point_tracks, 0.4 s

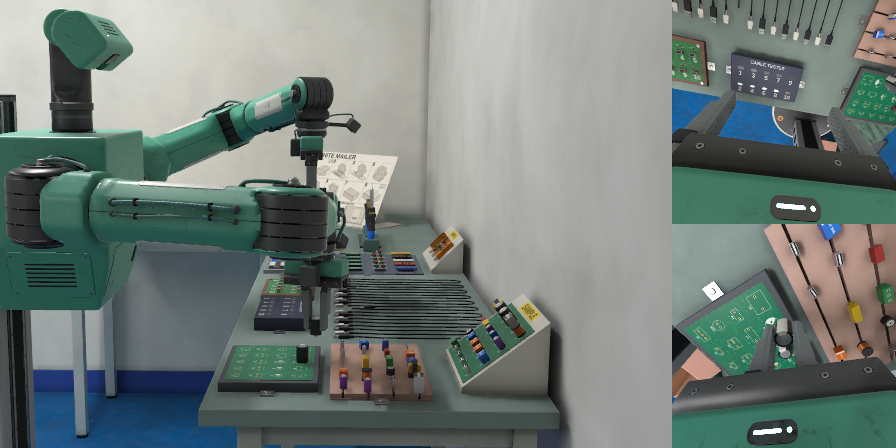R -37 183 1624, -1 99 14, 95 5 -31, 20. L -53 -68 1877, -1 99 15, 2 15 -99, 110. Camera 503, 1 -99 -15
0: (315.5, 258.1, 1.608)
1: (304.9, 320.9, 1.631)
2: (325.2, 322.8, 1.618)
10: (310.8, 134.9, 1.860)
11: (310.3, 194.7, 1.813)
12: (310.5, 187.9, 1.942)

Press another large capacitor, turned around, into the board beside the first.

0: (303.0, 272.7, 1.605)
1: (296.9, 336.4, 1.621)
2: (307.7, 336.6, 1.621)
10: (310.8, 134.9, 1.860)
11: (310.4, 194.7, 1.813)
12: (310.5, 187.9, 1.942)
